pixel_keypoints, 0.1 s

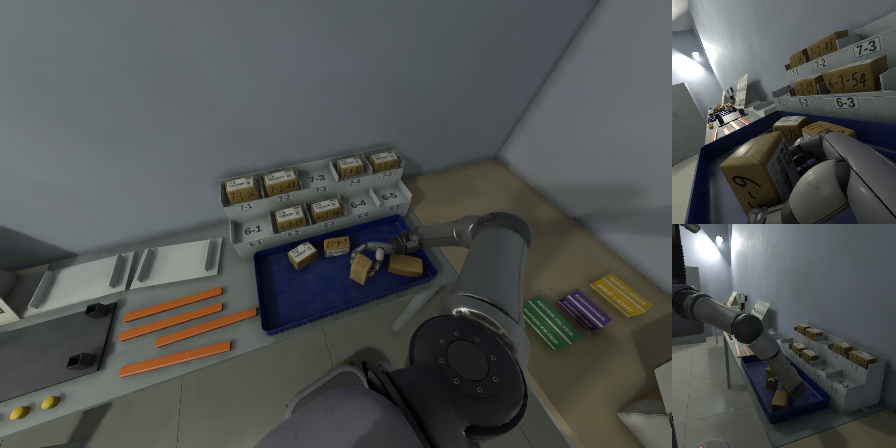R 79 132 691, -57 80 -19, -80 -49 34, 50, tips 13 6 105, 18 68 106, 3 69 105, -10 69 102. Base. Head -29 52. Camera 686, 0 -62 -79

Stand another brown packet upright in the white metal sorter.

R545515499532570503517555495t501517498i499496499m500497499r500499500
